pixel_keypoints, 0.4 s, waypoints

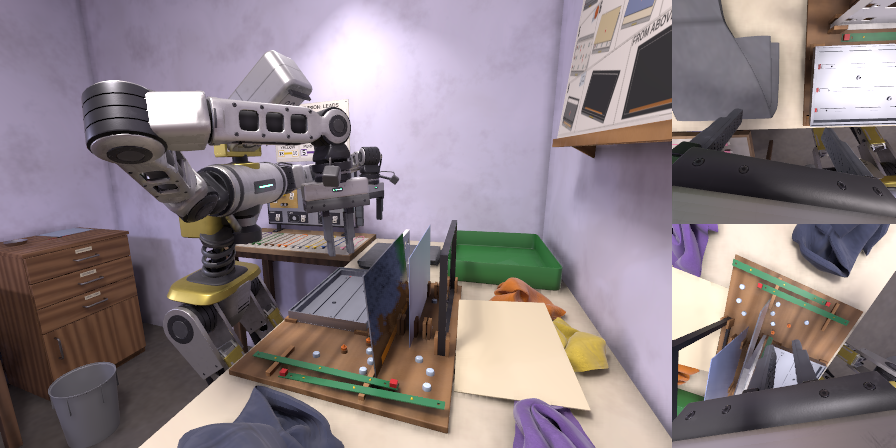R 8 42 591, 11 98 19, -97 14 -19, 23. L 117 -17 1108, 4 98 20, -61 18 -77, 110. Base. Camera 401, -4 -98 -20

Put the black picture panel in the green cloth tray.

R523441555542534531520536565 L533438500 B500500500
